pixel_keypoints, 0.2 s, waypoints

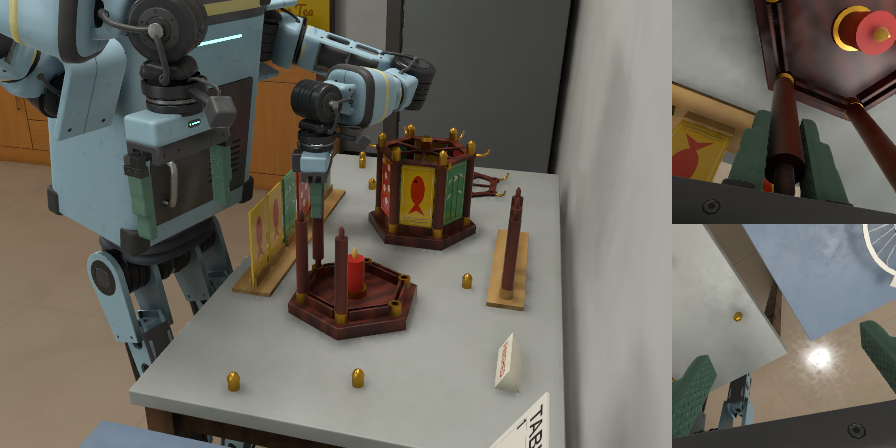R -173 -17 801, 0 91 41, -54 35 -76, 110. L -35 -30 1316, 0 91 42, -9 41 -91, 21. Base. Camera 690, 0 -91 -42

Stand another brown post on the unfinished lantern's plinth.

R340325499388450499308505499 L480398505480490512481483497 B499500500
